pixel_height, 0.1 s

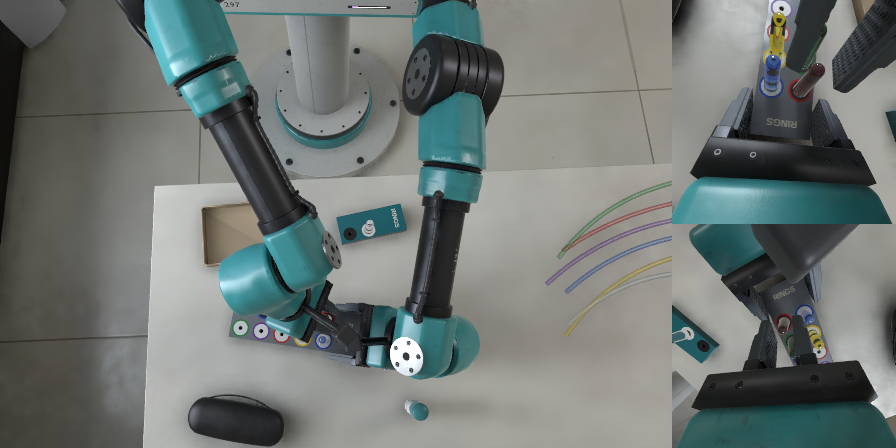R -29 831 56, 42 89 -20, -39 -3 -92, 23. L 4 890 35, -79 61 11, 15 1 99, 70. Camera 913, -1 97 24, 100 1 0

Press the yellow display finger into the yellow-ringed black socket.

R308327092503500503500 L342332015500500500485
